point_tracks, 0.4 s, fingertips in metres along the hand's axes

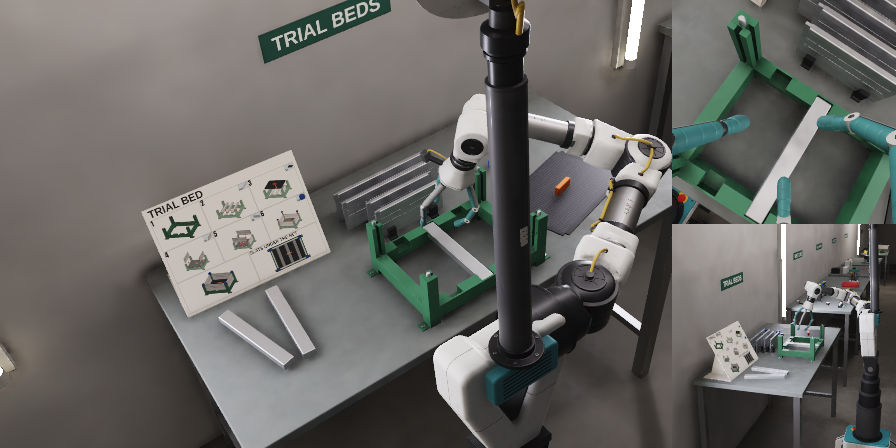R 252 -24 1761, -14 56 81, 82 -40 41, 80, tips 0 -48 200, 40 23 199, -40 23 200. Base. Camera 1368, -14 -74 -66
0: (451.7, 183.3, 1.664)
1: (422.6, 221.5, 1.741)
2: (454.0, 205.3, 1.782)
3 thumb: (0.000, -0.048, 0.200)
4 index: (0.040, 0.023, 0.199)
5 middle: (-0.040, 0.023, 0.200)
base: (0.000, 0.000, 0.000)

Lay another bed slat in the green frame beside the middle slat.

0: (406.5, 203.6, 1.640)
1: (376.6, 239.8, 1.717)
2: (408.0, 221.8, 1.763)
3 thumb: (0.000, -0.047, 0.200)
